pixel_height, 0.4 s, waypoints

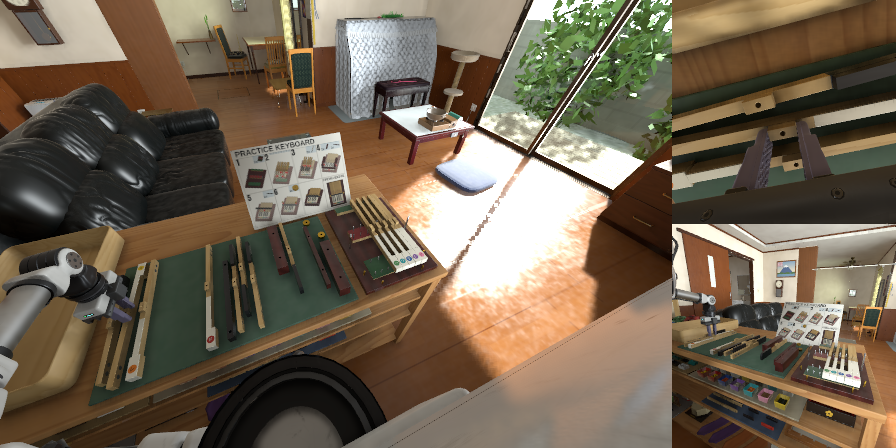R -577 612 254, 0 100 0, -37 0 93, 28. Base. Camera 657, 0 72 69, 100 0 0

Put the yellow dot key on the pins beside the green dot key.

R116302096500507500472 B500500500
